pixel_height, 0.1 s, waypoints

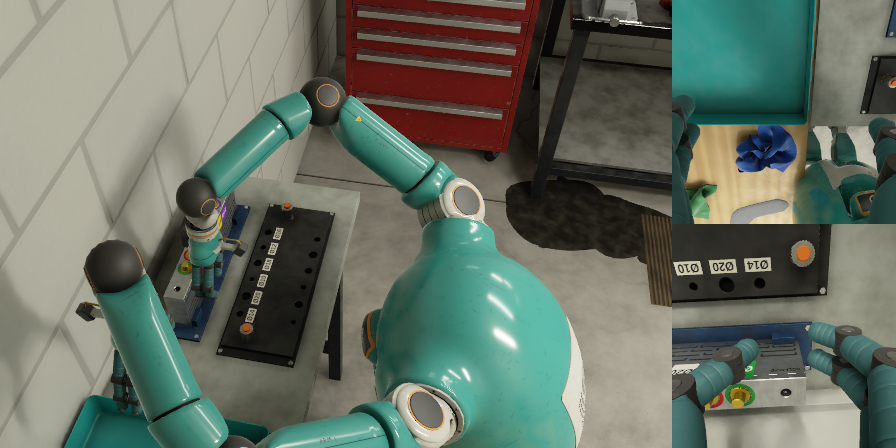R -253 1159 891, 0 100 -3, -19 -3 -98, 37, tips 0 -28 146, 12 26 147, -12 26 147. L -292 970 589, 0 100 0, 24 0 97, 126, tips 0 75 145, 12 -74 147, -12 -74 147. Base. Camera 1305, 0 74 67, 100 1 0

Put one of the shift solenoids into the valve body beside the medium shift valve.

R230298117498500500501t500500500i500500500m500500500 L149362335500500500500 B499500500
